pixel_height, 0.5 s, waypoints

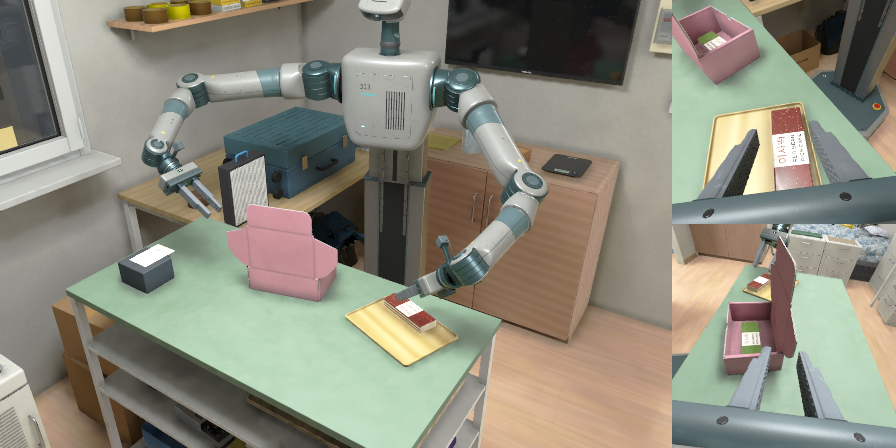R -380 772 1546, 70 53 -48, -57 0 -82, 35. L 189 909 1311, -42 67 61, 83 0 56, 68. Base. Camera 1000, -1 47 88, 100 2 0

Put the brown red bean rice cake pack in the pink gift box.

R211209228 L406301044501501500500 B500500500
